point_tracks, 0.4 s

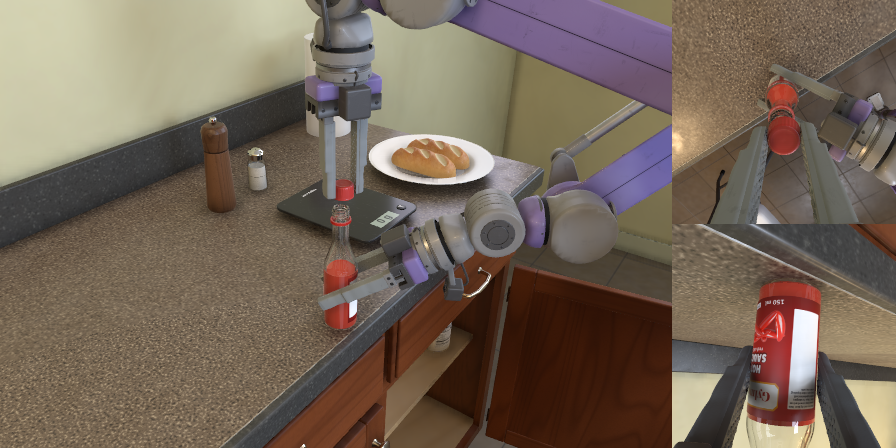R -9 90 834, -88 39 27, -6 49 -87, 46. L 9 -49 755, 0 87 49, 91 -21 36, 27. Camera 1455, 0 -87 -49
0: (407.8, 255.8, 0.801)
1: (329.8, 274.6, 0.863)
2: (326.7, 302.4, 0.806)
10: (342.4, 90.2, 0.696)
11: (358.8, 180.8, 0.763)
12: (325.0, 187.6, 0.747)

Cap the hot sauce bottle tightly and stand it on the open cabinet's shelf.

0: (407.3, 256.3, 0.802)
1: (329.3, 277.0, 0.859)
2: (326.7, 300.7, 0.811)
10: (342.7, 93.9, 0.698)
11: (349.8, 185.9, 0.760)
12: (335.3, 188.8, 0.753)
